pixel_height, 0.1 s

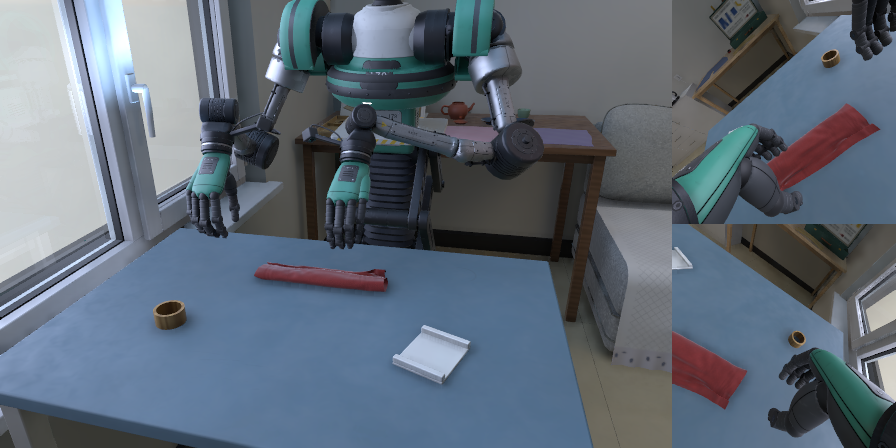R -224 373 906, 14 98 12, -30 15 -94, 43, tips 15 18 124, 21 76 126, 4 76 125, -13 77 122, -28 79 109. L 0 393 890, 1 100 5, 29 -5 96, 61, tips 15 -9 124, 21 -85 126, 4 -85 125, -13 -86 122, -28 -88 109. Base. Camera 478, -1 39 92, 100 3 0

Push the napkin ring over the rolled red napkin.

R206231106493501493508t500496500i500504500m500503500r500503500l500503500 L324235089496500500511t500508500i500492500m500492500r500492500l500494498 B500500500
